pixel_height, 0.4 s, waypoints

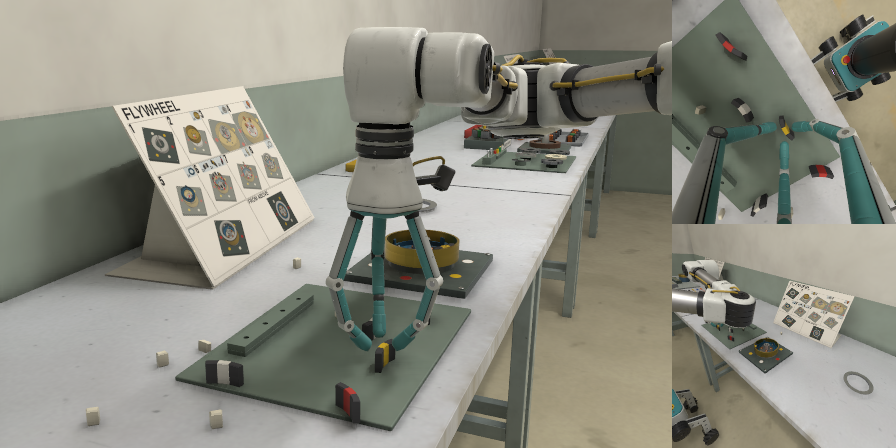R 49 321 708, 0 100 0, 2 0 -100, 28, tips 0 -20 199, 17 10 199, -17 11 199. Base. Camera 356, 0 26 96, 100 0 0

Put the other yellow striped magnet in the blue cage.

R380344025500500500501t500500500i500500500m500500500
